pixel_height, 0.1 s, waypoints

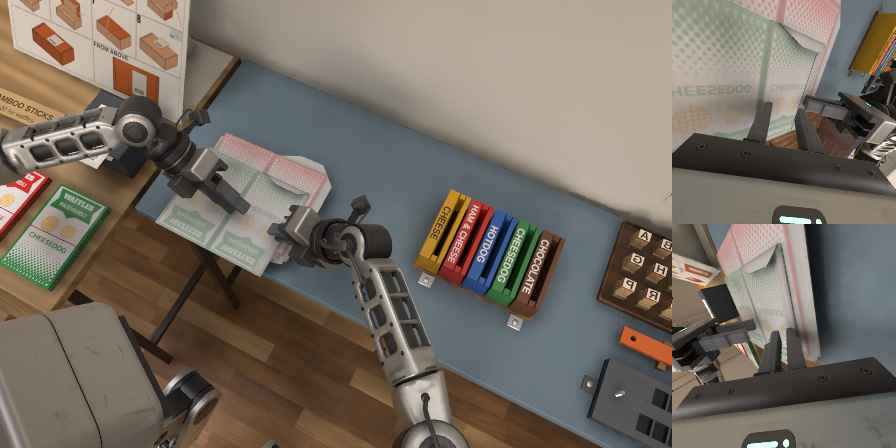R -99 861 372, -66 65 38, 58 76 -30, 9. L -174 843 414, 59 75 -30, 66 -66 -35, 32. Base. Camera 906, 0 91 41, 100 0 0

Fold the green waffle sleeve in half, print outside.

R278238023496498498503 L210206072504500509521 B500500500
